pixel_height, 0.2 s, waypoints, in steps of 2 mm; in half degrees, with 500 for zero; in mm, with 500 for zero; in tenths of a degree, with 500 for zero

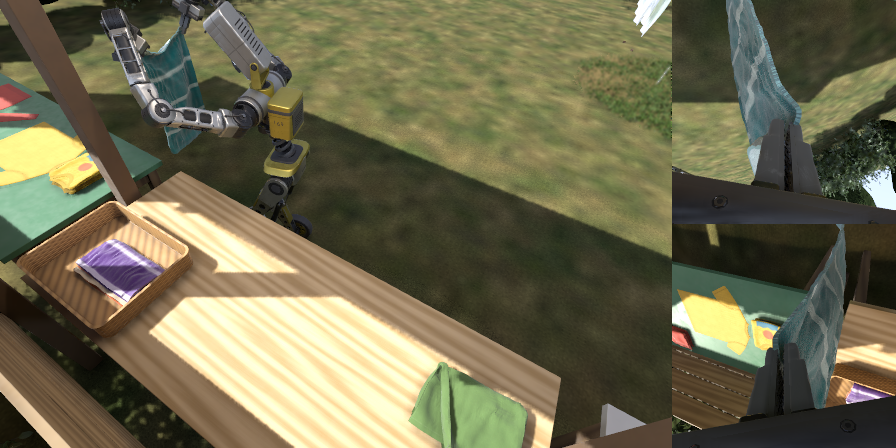R -622 577 1566, -47 88 -12, 87 43 -26, 3. L -701 571 1307, -17 74 65, -87 -42 26, 3. Base. Camera 1936, 4 75 66, 100 -6 0

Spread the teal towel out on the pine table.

R181029680500500500501 L139052683500500500501 B496500472
